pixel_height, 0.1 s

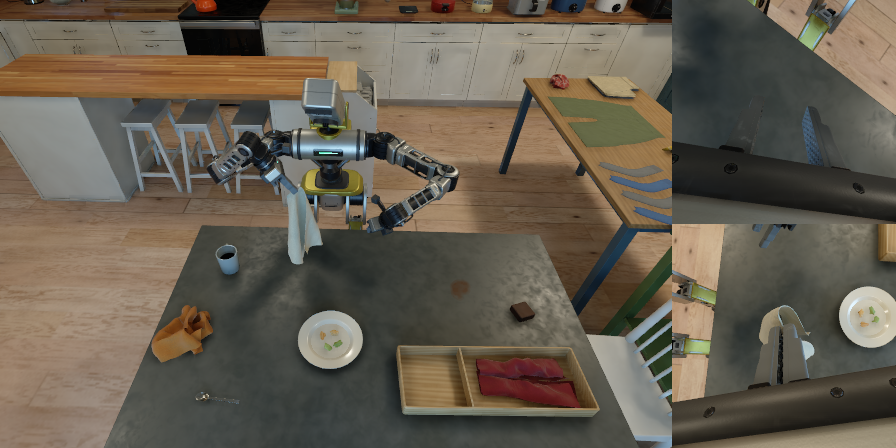R -146 791 1024, 57 82 1, 22 -14 -97, 2. L 139 1029 1090, -25 80 54, 92 3 40, 40. Base. Camera 1210, -1 68 73, 100 1 0

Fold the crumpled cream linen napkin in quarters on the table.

R293188420493488505498 L374228182505492504500 B500500500
